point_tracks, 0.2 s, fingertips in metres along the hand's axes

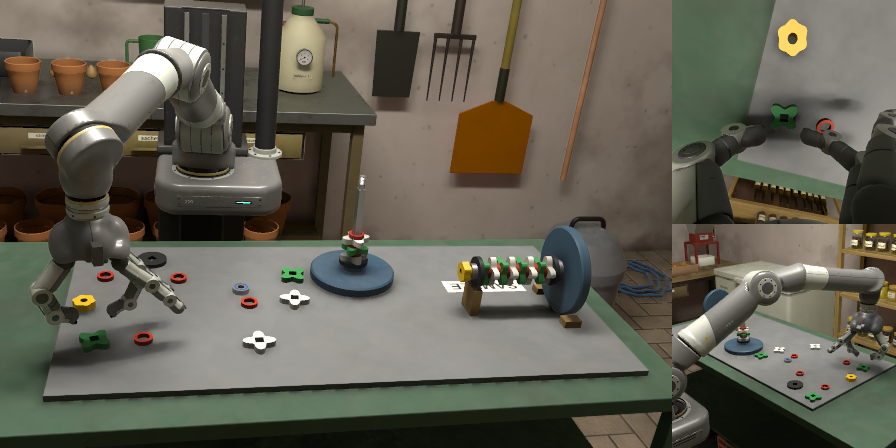R -373 142 1178, -9 91 41, 89 -12 45, 40, tips 0 -33 158, 30 122 159, 0 30 160, -30 124 157. Base. Camera 713, 9 -91 -41
0: (88.8, 245.9, 1.128)
1: (72.0, 319.1, 1.164)
2: (112.4, 312.3, 1.191)
3 thumb: (0.000, -0.033, 0.158)
4 index: (0.030, 0.122, 0.159)
5 middle: (0.000, 0.030, 0.160)
6 ring: (-0.030, 0.124, 0.157)
base: (0.000, 0.000, 0.000)

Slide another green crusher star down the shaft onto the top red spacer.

0: (89.8, 250.8, 1.132)
1: (73.1, 323.6, 1.168)
2: (113.0, 316.8, 1.194)
4 index: (0.030, 0.126, 0.156)
